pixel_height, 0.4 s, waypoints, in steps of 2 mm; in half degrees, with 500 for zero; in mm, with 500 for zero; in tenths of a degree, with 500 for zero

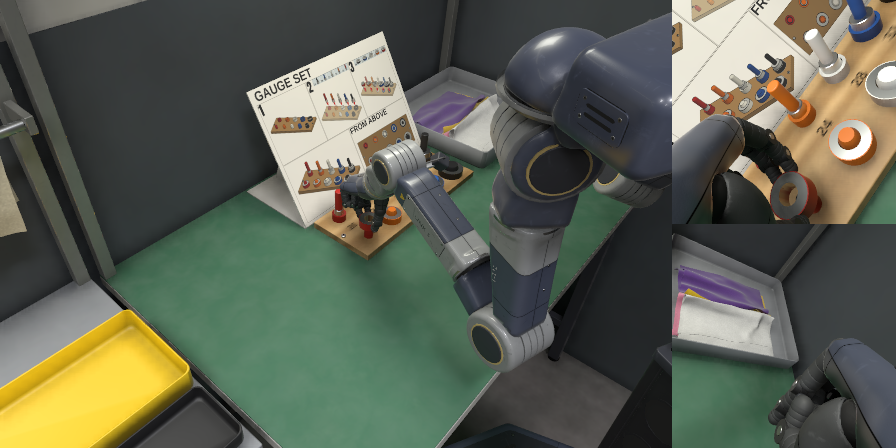R 572 511 1031, -3 100 8, -31 -9 94, 0, tips 21 44 80, 17 48 124, 6 43 74, -10 40 66, -22 39 60. L 65 699 835, -1 100 2, 40 2 -92, 33, tips 15 -21 124, 24 -69 125, 6 -69 126, -10 -43 56, -22 -42 51. Base. Camera 1602, 0 65 76, 100 0 0

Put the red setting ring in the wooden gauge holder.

R616084546t500500501i500500500m500500500r500500500l499500501 L368218450500500500485t502474493i498512497m500512496r500501500l500500500 B500500500
